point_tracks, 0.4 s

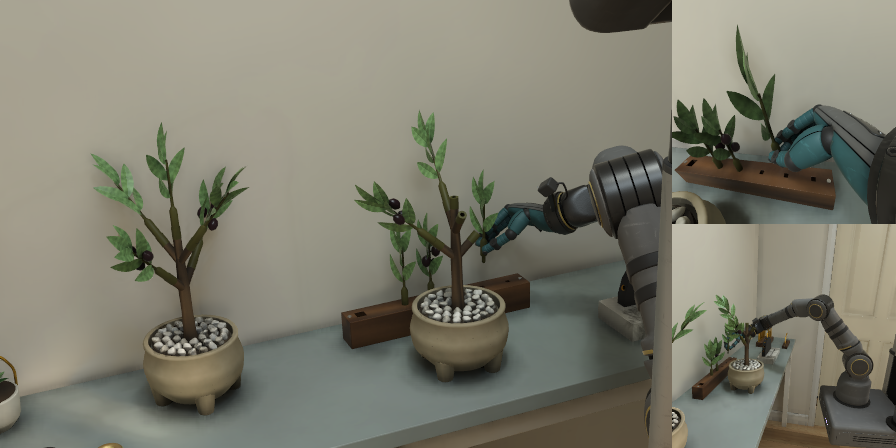R 235 32 1547, -75 65 12, -19 -38 91, 5, tips 12 28 104, 18 46 106, 3 46 105. Base. Camera 728, -7 -93 -36
0: (543.8, 193.4, 1.533)
1: (487.4, 246.7, 1.535)
2: (482.1, 240.3, 1.558)
3: (0.012, 0.028, 0.104)
4: (0.018, 0.046, 0.106)
5: (0.003, 0.046, 0.105)
base: (0.000, 0.000, 0.000)

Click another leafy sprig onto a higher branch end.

0: (572.3, 151.1, 1.484)
1: (510.0, 202.4, 1.494)
2: (506.2, 197.3, 1.512)
3: (0.013, 0.033, 0.103)
4: (0.018, 0.041, 0.104)
5: (0.004, 0.045, 0.104)
